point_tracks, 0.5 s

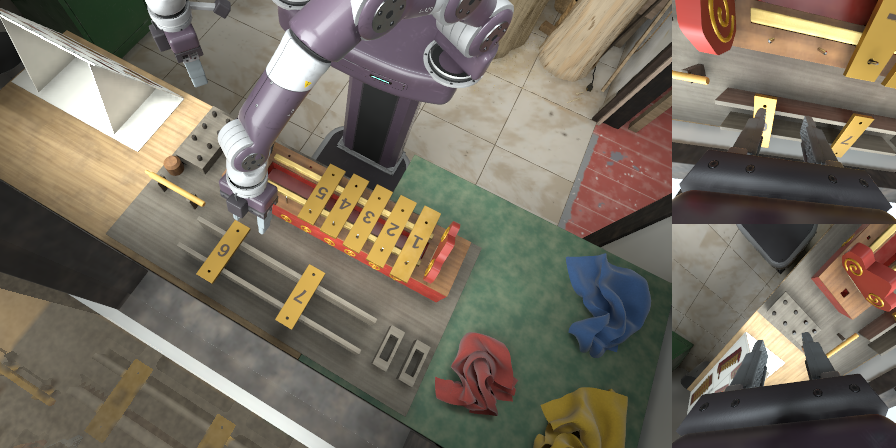R -291 -319 811, -4 35 94, 44 85 -30, 50. L -170 -10 798, -13 49 86, 87 47 -14, 50. Base. Camera 1675, 5 -35 -93
0: (173.7, 19.5, 0.698)
1: (188.0, 55.8, 0.821)
2: (199.2, 80.6, 0.800)
10: (247.3, 183.5, 0.694)
11: (265.5, 225.9, 0.793)
12: (236.4, 209.8, 0.802)
base: (0.000, 0.000, 0.000)

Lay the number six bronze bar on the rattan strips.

0: (173.6, 19.4, 0.698)
1: (188.0, 55.8, 0.821)
2: (199.2, 80.6, 0.800)
10: (215.4, 207.9, 0.706)
11: (235.9, 247.7, 0.804)
12: (207.7, 231.3, 0.813)
